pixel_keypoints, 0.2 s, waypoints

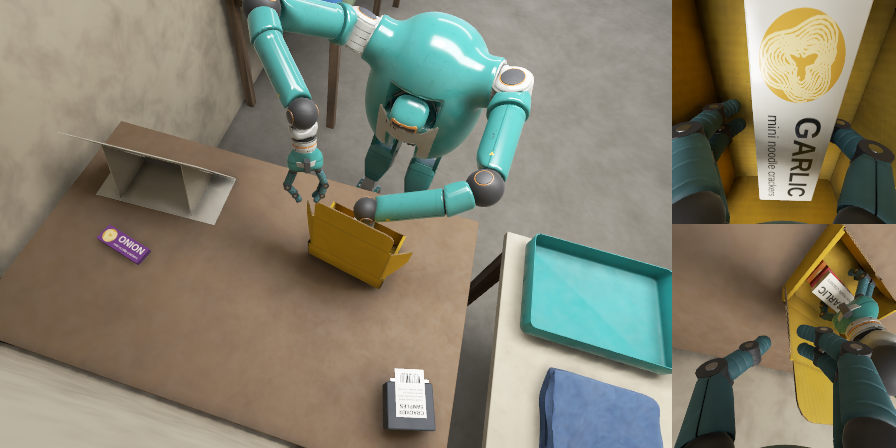R -78 -75 1047, 0 76 65, 98 -13 16, 29, tips 0 -23 145, 12 22 146, -12 23 147. L 67 74 1245, -6 47 88, -47 77 -44, 84, tips 0 48 146, 12 -55 146, -12 -51 146. Base. Camera 1146, 5 -47 -88

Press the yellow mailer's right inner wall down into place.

R468399501463459501478456500t500500500i500499499m500501500 L524507500513550501526516498t500500500i500507500m500504501 B500500500
